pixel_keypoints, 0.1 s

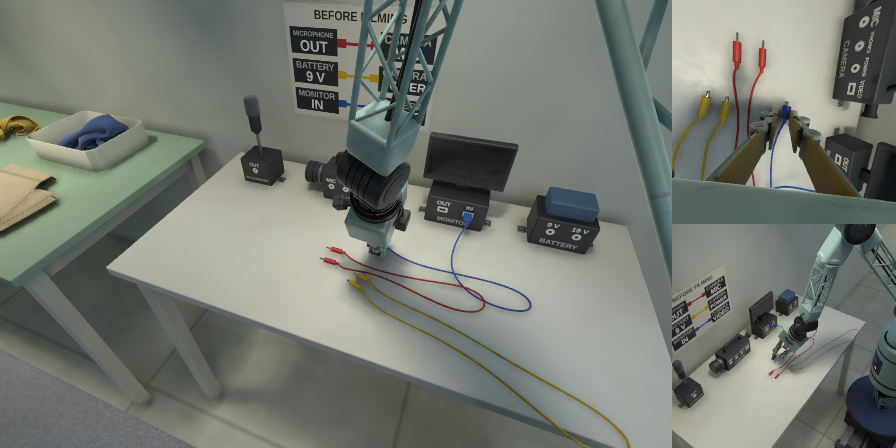R 109 45 846, 16 36 92, 38 -88 28, 22. Base. Camera 631, -3 -75 -66

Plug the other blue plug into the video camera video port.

R542502503541539502547516502 B500500500
